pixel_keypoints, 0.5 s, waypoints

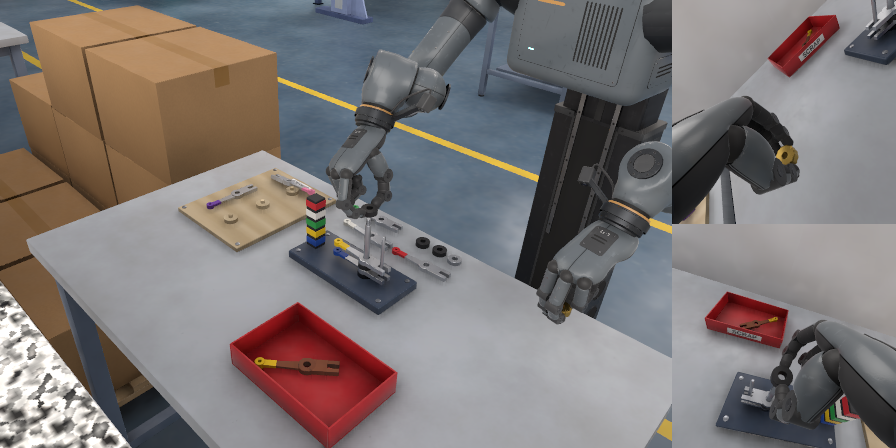R 50 -18 910, 22 92 32, -82 35 -44, 11, tips 17 27 108, 25 64 110, 6 45 63, -14 43 57. L 329 119 826, -3 84 54, 81 -30 50, 21, tips 17 -27 123, 25 -65 125, 6 -64 124, -14 -42 56. Base. Camera 619, 2 -84 -55

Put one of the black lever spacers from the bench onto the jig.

R513401520532503516523509522t501502499i500494498m500500500r500499500 L744518500728615495717625504t502484496i500508498m499509496r500500500 B500500500
